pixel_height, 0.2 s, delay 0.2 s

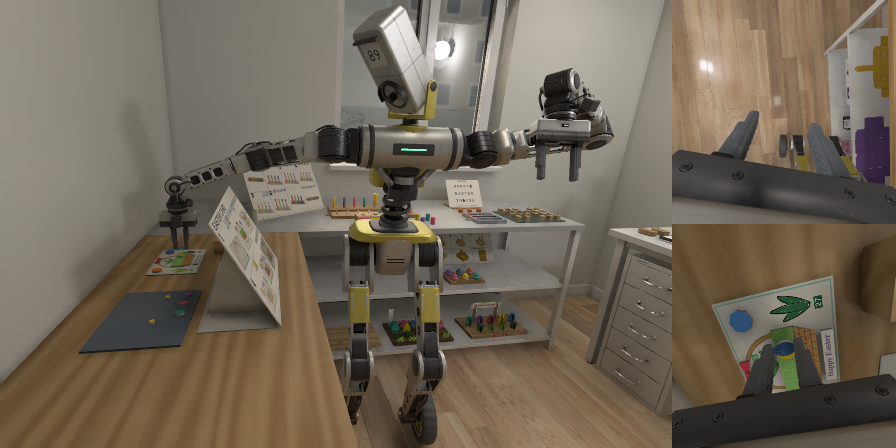R -519 451 1174, 0 100 0, 98 0 19, 24. L 505 111 815, -4 94 -34, -99 0 11, 60. Base. Camera 495, 1 29 96, 100 -4 0

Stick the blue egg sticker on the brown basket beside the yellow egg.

R180245039500500500495 L556174384
